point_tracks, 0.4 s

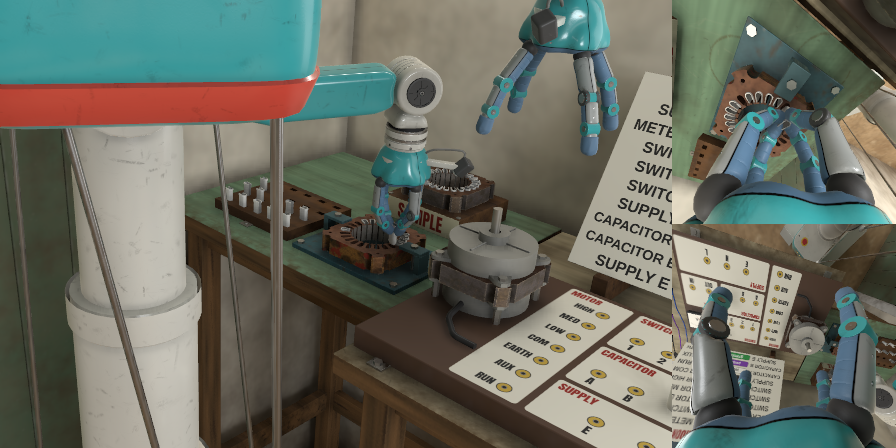R 218 -105 806, -6 92 40, -28 -40 87, 126, tips 0 -73 123, 72 0 123, 0 72 123, -72 0 123. L 87 1 1170, -8 90 44, 55 41 -73, 7, tips 0 10 123, 6 0 123, 0 -10 123, -8 0 123. Base. Camera 534, 6 -92 -40
0: (569.3, 0.1, 0.758)
1: (588.5, 142.8, 0.742)
2: (514.1, 101.9, 0.870)
3: (0.000, -0.073, 0.123)
4: (0.072, 0.000, 0.123)
5: (0.000, 0.072, 0.123)
6: (-0.072, 0.000, 0.123)
10: (402.9, 148.3, 1.117)
11: (399.1, 227.8, 1.160)
12: (388.0, 220.3, 1.180)
13: (0.000, 0.010, 0.123)
14: (0.006, 0.000, 0.123)
15: (0.000, -0.010, 0.123)
16: (-0.008, 0.000, 0.123)
base: (0.000, 0.000, 0.000)

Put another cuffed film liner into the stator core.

0: (569.5, 0.2, 0.758)
1: (588.7, 142.9, 0.742)
2: (514.2, 102.0, 0.869)
10: (401.8, 155.0, 1.121)
11: (396.5, 232.9, 1.167)
12: (388.4, 227.4, 1.181)
13: (0.000, -0.012, 0.106)
14: (-0.022, 0.000, 0.101)
15: (-0.001, 0.022, 0.097)
16: (0.021, 0.000, 0.099)
